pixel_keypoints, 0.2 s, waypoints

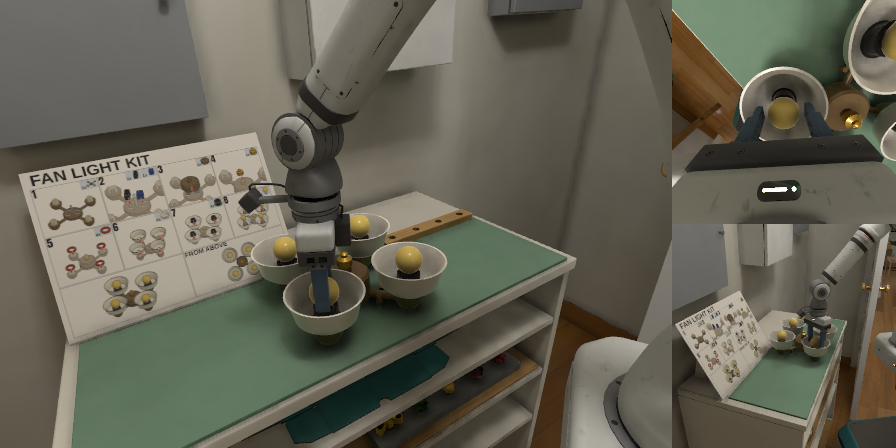R -18 96 565, 7 90 42, 2 -43 90, 58. Base. Camera 429, -7 -90 -43

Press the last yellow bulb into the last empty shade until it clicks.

R478466484485607477487557492 B500500500
